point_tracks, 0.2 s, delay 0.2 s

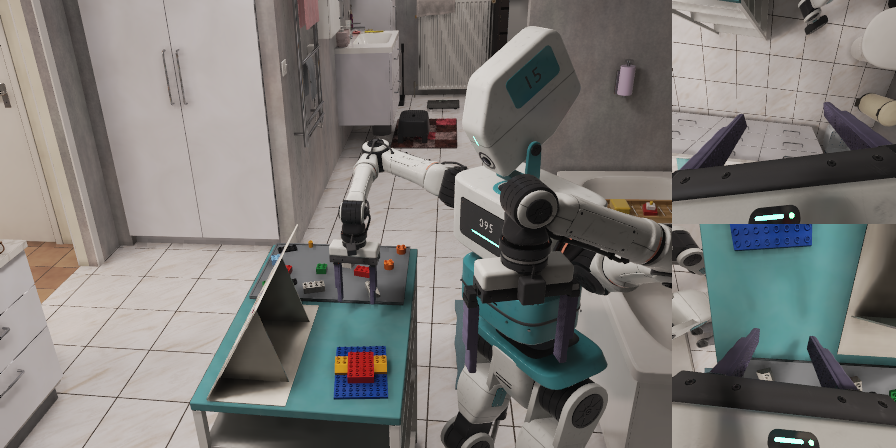R 57 202 1747, 5 90 43, -97 -6 24, 79. L 273 202 961, 6 90 44, 99 -10 7, 128. Base. Camera 1016, -6 -90 -44
0: (354.0, 258.2, 1.695)
1: (373.5, 297.9, 1.735)
2: (338.3, 294.8, 1.759)
10: (520.4, 288.6, 0.908)
11: (562.1, 350.6, 0.966)
12: (467.1, 361.4, 0.956)
base: (0.000, 0.000, 0.000)

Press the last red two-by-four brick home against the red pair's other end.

0: (356.5, 240.7, 1.782)
1: (374.9, 279.4, 1.819)
2: (342.1, 275.3, 1.850)
10: (520.4, 288.6, 0.908)
11: (562.1, 350.7, 0.966)
12: (467.1, 361.5, 0.956)
